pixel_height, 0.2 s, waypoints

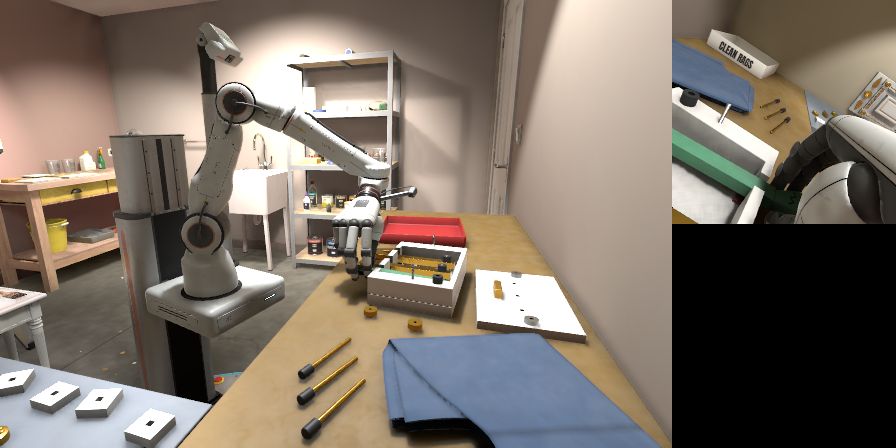R 67 332 863, -3 96 -28, -38 -27 -88, 23, tips 21 50 175, 33 88 177, 5 102 181, -14 52 145, -23 42 106. Base. Camera 385, 0 24 97, 100 2 0

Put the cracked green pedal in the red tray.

R365266062499500497485t504533485i498486495m500489497r499505505l500501498 B500500500
